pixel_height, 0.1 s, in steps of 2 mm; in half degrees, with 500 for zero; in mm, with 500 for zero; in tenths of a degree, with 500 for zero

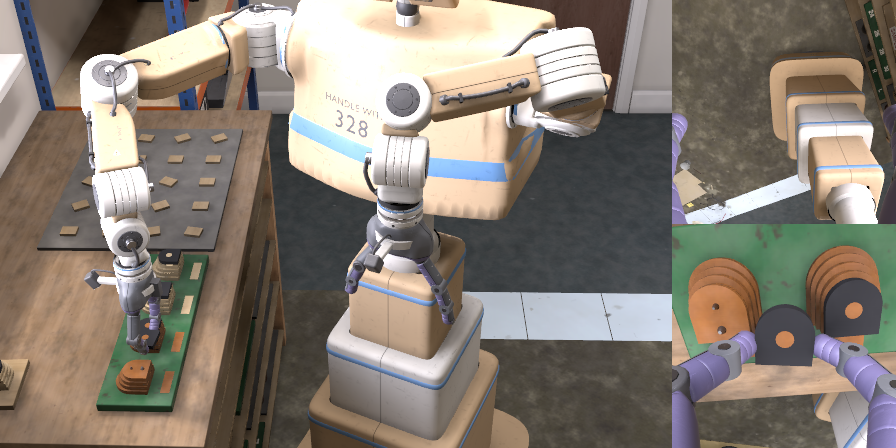R -361 1142 1172, 0 100 0, 18 0 98, 34, tips 0 -25 146, 0 25 147. L 60 899 984, 0 100 0, -89 0 46, 126, tips 0 75 146, 0 -74 147. Base. Camera 2022, -2 61 79, 100 3 0

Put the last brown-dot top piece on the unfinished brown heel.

R155350440499486500485t500507498i500491497 L398299561 B500500500
